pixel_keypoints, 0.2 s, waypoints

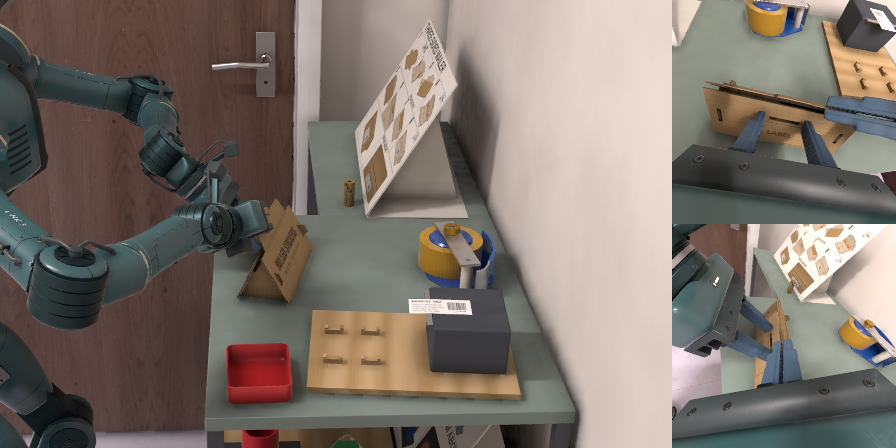R -123 7 1772, 37 3 93, 87 -35 -34, 2. L -130 23 1835, 73 66 18, -17 43 -89, 51. Base. Camera 904, 3 -89 -45

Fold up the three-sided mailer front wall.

R389502500419508500427502501 L373454501422539501432511501
